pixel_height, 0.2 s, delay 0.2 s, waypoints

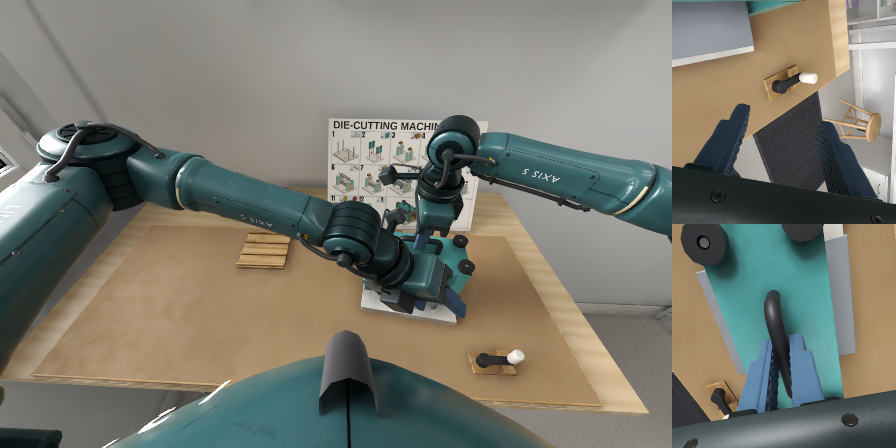R 167 378 331, 0 100 0, 18 0 98, 11. L 161 370 189, 68 73 -7, 62 -63 -47, 56. Base. Camera 539, 0 71 71, 100 0 0

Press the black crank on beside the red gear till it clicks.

R418240161500500501489 L458321150526525504500 B500500500
